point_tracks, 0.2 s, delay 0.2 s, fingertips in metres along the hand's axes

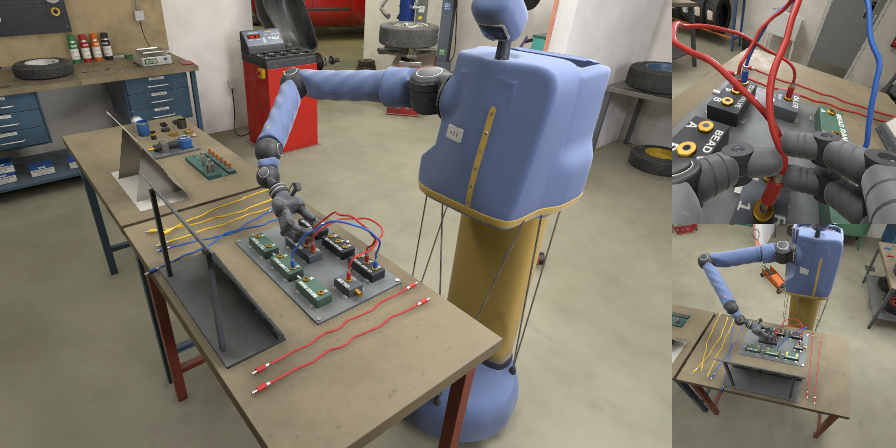R -77 38 1385, 55 73 -42, -71 14 -69, 0, tips 0 -12 158, 15 6 160, -15 10 159. Base. Camera 830, 1 -86 -51
0: (289.3, 207.3, 1.435)
1: (311.9, 235.2, 1.392)
2: (306.9, 236.2, 1.378)
3 thumb: (0.000, -0.012, 0.158)
4 index: (0.015, 0.006, 0.160)
5 middle: (-0.015, 0.010, 0.159)
base: (0.000, 0.000, 0.000)

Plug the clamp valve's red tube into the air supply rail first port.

0: (287.6, 205.0, 1.450)
1: (309.9, 232.4, 1.407)
2: (305.0, 233.5, 1.393)
3 thumb: (0.000, 0.006, 0.146)
4 index: (0.015, -0.010, 0.150)
5 middle: (-0.015, -0.005, 0.151)
